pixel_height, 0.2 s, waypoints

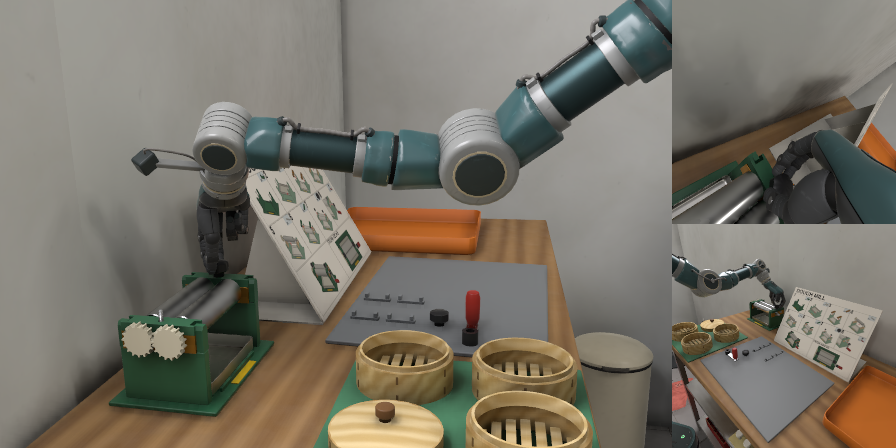R -187 290 964, 0 100 1, -25 -1 97, 19, tips 23 34 123, 25 64 125, 7 71 127, -10 43 56, -22 42 51. Base. Camera 429, -1 24 97, 100 3 0

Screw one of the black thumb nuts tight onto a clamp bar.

R218261139500501499515t493488500i499507499m500503498r500497503l500500500 B500500499
